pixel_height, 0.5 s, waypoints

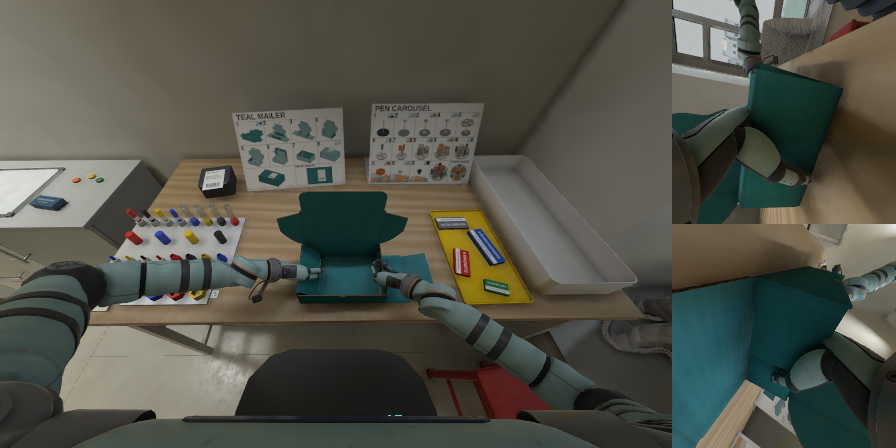R 137 615 331, -2 47 88, -100 0 -2, 0, tips 13 34 104, 17 44 105, 3 44 105. L -82 637 316, 32 81 48, -95 28 16, 60, tips 13 -3 105, 18 -75 106, 3 -76 106. Base. Head 0 49. Camera 665, 0 78 62, 100 0 0

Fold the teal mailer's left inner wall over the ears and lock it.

R380264046501500500500t506529484i499484492m501488493 L309272017505500500499t500498500i499501500m500502500
